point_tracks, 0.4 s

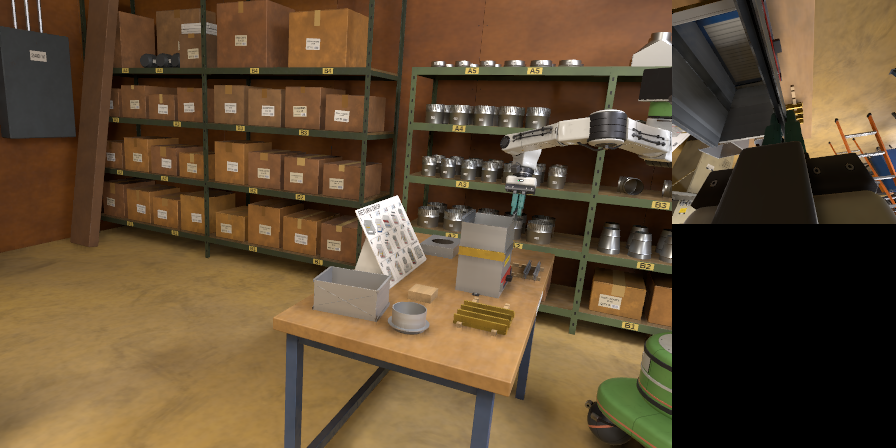R 621 -40 1683, -19 98 -8, 88 14 -45, 9. Base. Camera 604, 4 -97 -22
0: (521.0, 177.7, 1.693)
1: (511.0, 210.9, 1.690)
2: (519.7, 212.0, 1.677)
base: (0.000, 0.000, 0.000)

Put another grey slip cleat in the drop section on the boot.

0: (516.2, 178.6, 1.680)
1: (507.3, 212.2, 1.675)
2: (513.4, 213.0, 1.666)
